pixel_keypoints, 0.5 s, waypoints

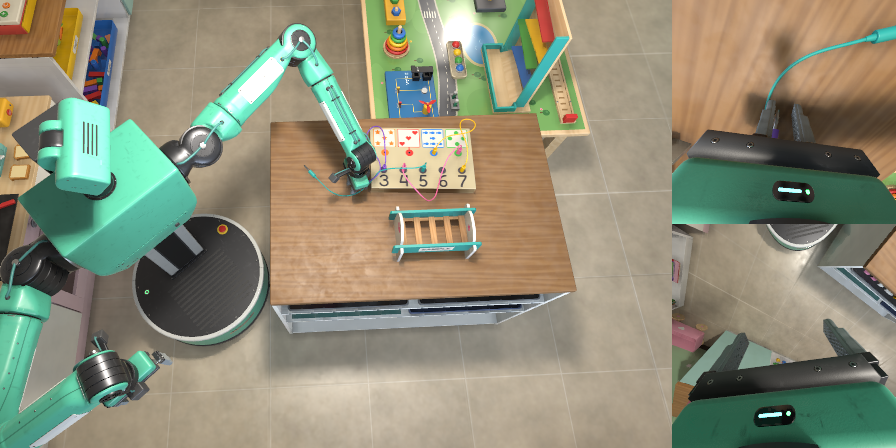R -427 349 1044, -1 35 94, 72 -65 25, 110. L 54 -129 1616, -12 38 92, -34 -88 32, 24. Base. Camera 1491, 1 -35 -94

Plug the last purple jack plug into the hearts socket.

R288728500286763500333700500 L528413492521429494524446493 B500500500
